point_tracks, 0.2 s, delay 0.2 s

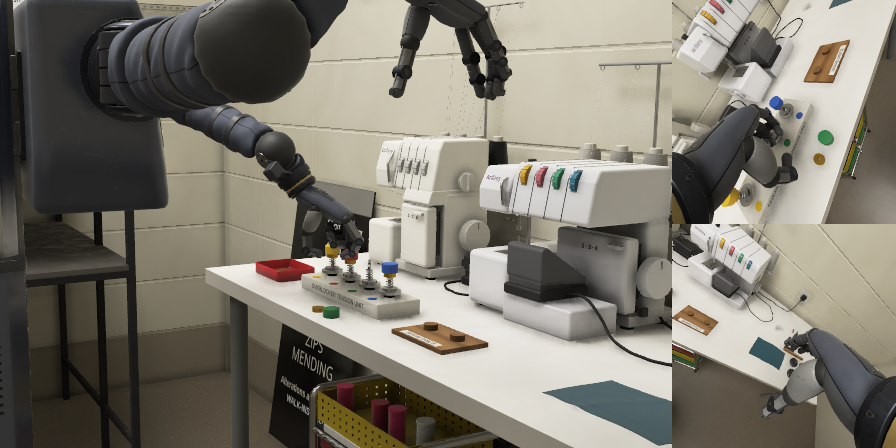R 123 -158 1025, -1 99 15, 91 -6 42, 96, tips 15 -12 123, 21 106 124, 4 106 125, -13 107 122, -28 104 102. L -8 66 1598, 0 99 15, -99 -2 15, 18, tips 17 -24 106, 17 -70 108, 7 -44 74, -10 -40 66, -21 -39 59. Base. Camera 1134, 1 -99 -15
0: (443.8, -19.8, 1.008)
1: (397.3, 86.4, 1.001)
2: (483.1, 87.2, 1.049)
3: (0.015, -0.012, 0.123)
4: (0.021, 0.106, 0.124)
5: (0.004, 0.106, 0.125)
6: (-0.013, 0.107, 0.122)
7: (-0.028, 0.104, 0.102)
10: (330.2, 193.5, 1.580)
11: (319.9, 259.2, 1.601)
12: (340.7, 259.8, 1.595)
13: (0.017, -0.024, 0.106)
14: (0.017, -0.070, 0.108)
15: (0.007, -0.044, 0.074)
16: (-0.010, -0.040, 0.066)
17: (-0.021, -0.039, 0.059)
base: (0.000, 0.000, 0.000)

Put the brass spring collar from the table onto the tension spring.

0: (444.3, -19.9, 1.008)
1: (397.8, 86.3, 1.001)
2: (483.6, 87.1, 1.050)
10: (318.5, 221.9, 1.577)
11: (308.2, 287.2, 1.599)
12: (328.8, 288.3, 1.590)
16: (-0.010, -0.041, 0.065)
